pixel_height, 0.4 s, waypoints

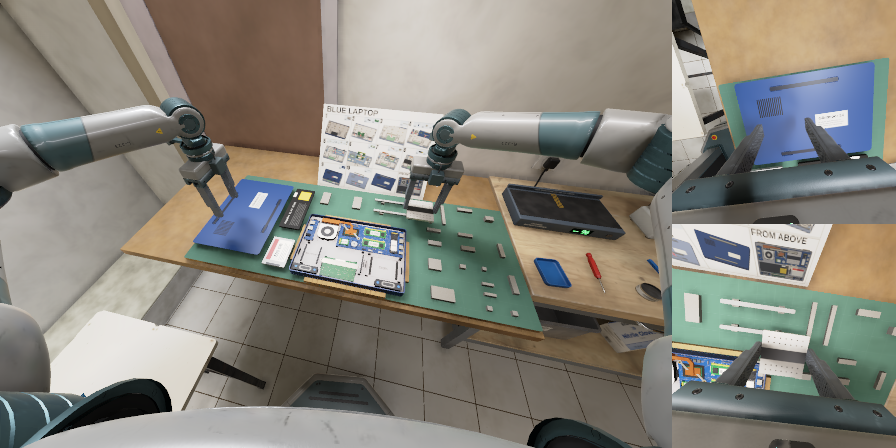R 273 511 513, 0 100 1, 98 0 -22, 81. L -339 482 499, 0 100 0, 22 0 98, 76. Base. Camera 601, 0 76 65, 100 0 0

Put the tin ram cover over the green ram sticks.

R385220086500500500497 L225202119500500500500 B500500500
